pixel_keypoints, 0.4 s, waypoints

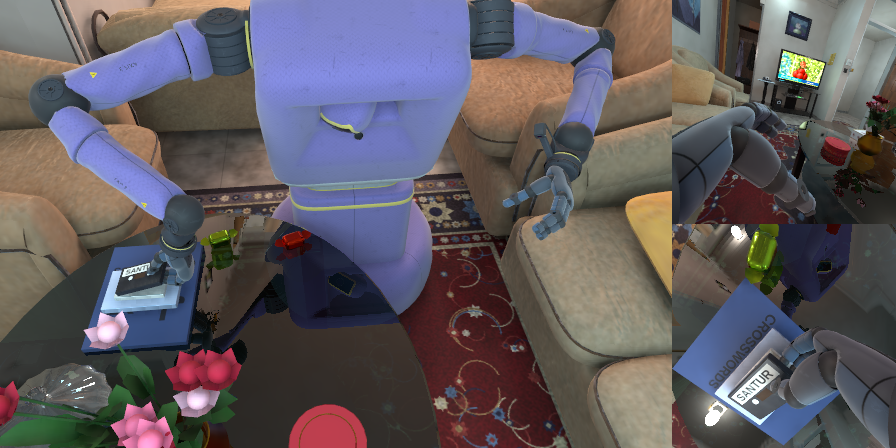R -362 99 946, -84 41 35, 53 55 64, 6, tips 17 30 105, 26 52 106, 7 52 106. L 346 -16 858, -77 62 15, -26 -52 82, 83, tips 17 11 104, 26 -92 107, 7 -92 107. Camera 814, -2 -69 -72

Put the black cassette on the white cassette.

R355529488315568503329578504t500499500i500502500m500502500 L741424500
